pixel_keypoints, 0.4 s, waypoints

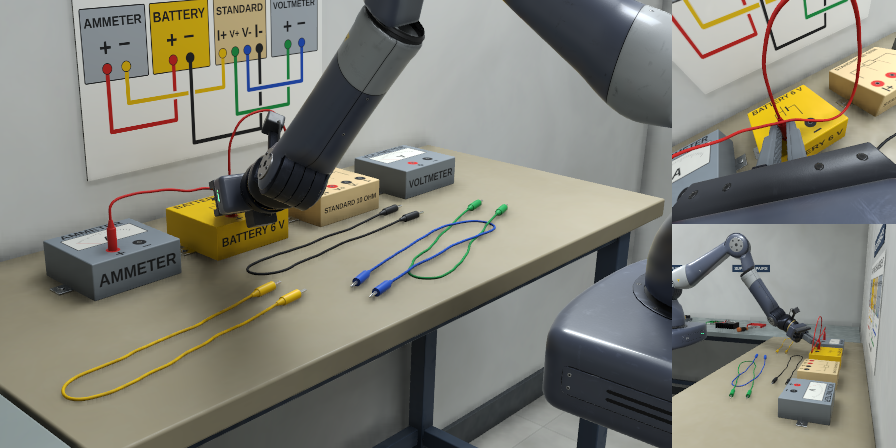R -145 -31 1297, -42 12 90, 89 -14 44, 10. Camera 472, 1 -94 -33

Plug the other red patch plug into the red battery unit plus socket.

R427447500383471498411465502
